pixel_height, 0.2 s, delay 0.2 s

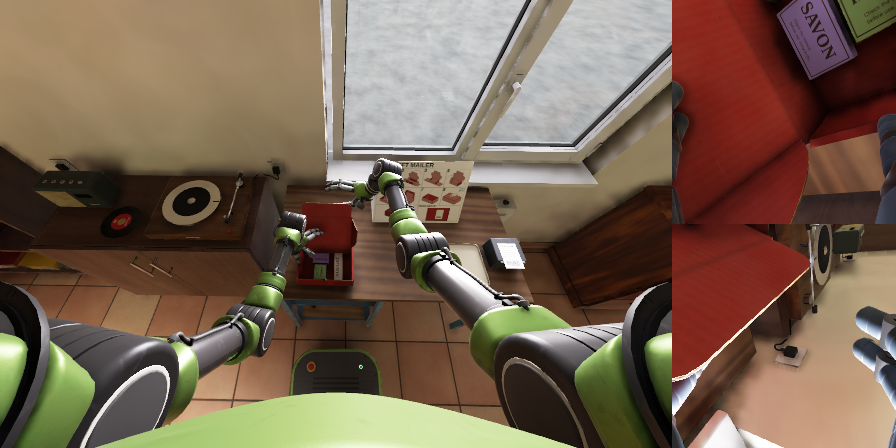R -1 758 599, -89 44 13, -43 -90 6, 95, tips 0 -56 146, 12 55 147, -12 55 147. L -112 910 460, 31 88 37, -57 48 -67, 126, tips 0 75 146, 12 -74 147, -12 -74 147. Base. Head 0 58. Camera 1032, 0 85 53, 100 0 0

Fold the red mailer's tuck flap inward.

R334196274500500500500t500500500i500501500m500501500 L308247113502500498500t500508496i500500500m500500500 B500500500
